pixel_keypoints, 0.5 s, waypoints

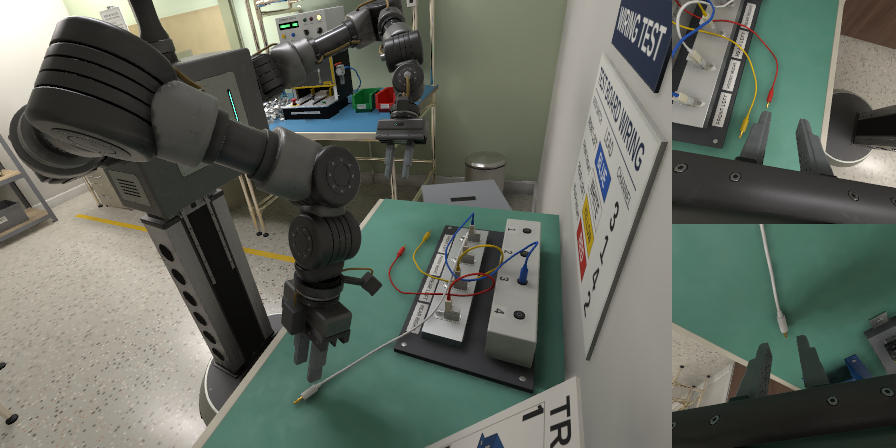R -43 212 522, -13 93 34, 58 35 -74, 30. L 141 -118 801, -13 99 1, -88 -12 46, 30. Base. Camera 1309, -15 -84 -52

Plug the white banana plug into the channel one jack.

R498640579469725539482752553 L566346500
